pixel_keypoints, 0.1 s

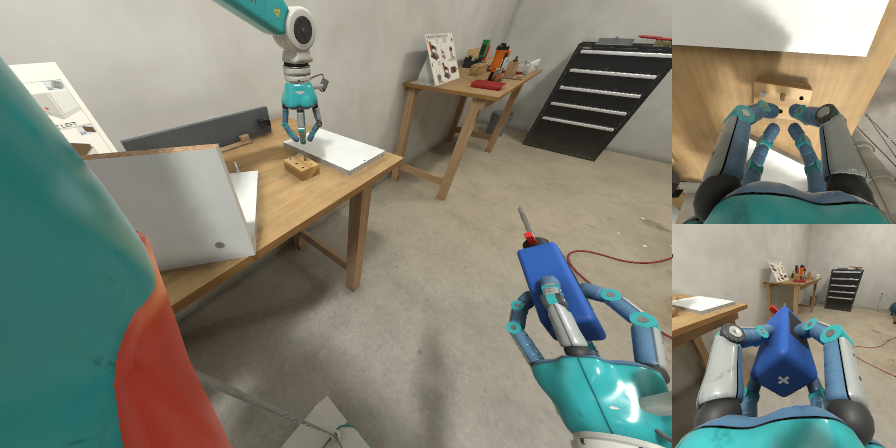R 252 83 253, 30 -66 69, 69 65 32, 34, tips 0 -23 122, 24 0 122, 0 25 122, -24 0 122. L -87 -230 591, -1 74 67, 100 -6 8, 20, tips 0 17 123, 17 0 123, 0 -16 123, -16 0 123. Base. Head 45 42. Camera 324, 0 -74 -67

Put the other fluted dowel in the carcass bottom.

R779815498714593507727622489t500535473i453506455m499450450r548505450 L462300518476376516458376516t500500500i500500500m500499500r500500500 B500500500
